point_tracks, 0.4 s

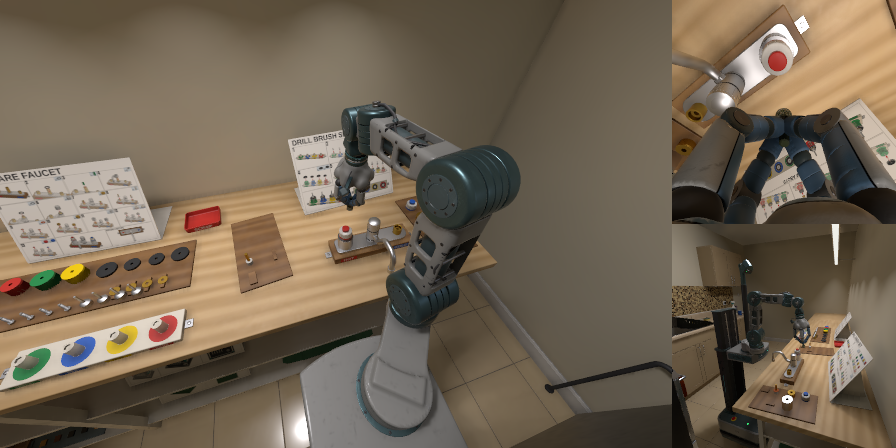R 47 -77 727, -3 56 83, -44 -75 49, 3, tips 0 -10 156, 11 0 156, 0 12 157, -11 0 157. Base. Head -16 47. Camera 684, 0 -68 -73
0: (353.5, 169.9, 0.628)
1: (351.6, 201.1, 0.721)
2: (348.2, 196.0, 0.733)
3: (0.000, -0.010, 0.156)
4: (0.011, 0.000, 0.156)
5: (0.000, 0.012, 0.157)
6: (-0.011, 0.000, 0.157)
base: (0.000, 0.000, 0.000)
head: (-0.279, 0.822)

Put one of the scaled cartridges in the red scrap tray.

0: (318.5, 172.4, 0.625)
1: (317.4, 201.2, 0.723)
2: (317.0, 195.9, 0.733)
3: (0.000, 0.011, 0.141)
4: (-0.022, 0.000, 0.131)
5: (0.000, -0.024, 0.129)
6: (0.024, 0.000, 0.129)
head: (-0.277, 0.820)
